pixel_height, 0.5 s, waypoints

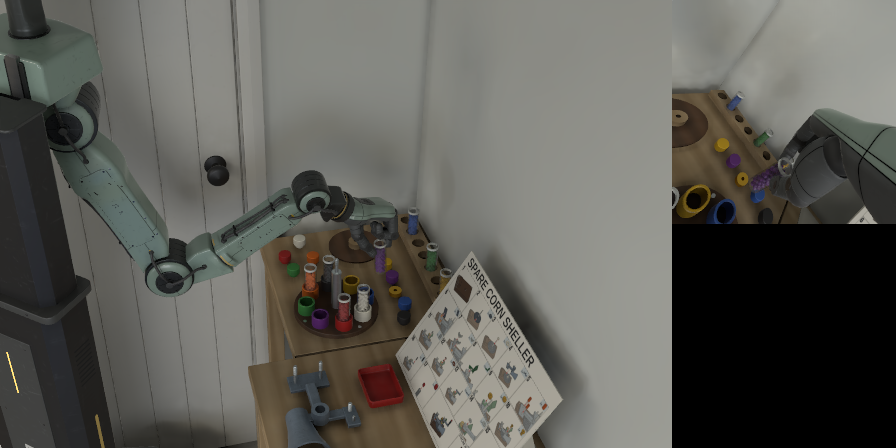R 109 1246 1626, 25 97 0, 82 -22 53, 11, tips 20 36 149, 21 77 150, 8 54 75, -13 52 68. Base. Camera 1415, 1 59 81, 100 -1 0

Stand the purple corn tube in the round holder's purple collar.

R330259188499516501489t502516496i502486496m500500501r500500500 B500500500
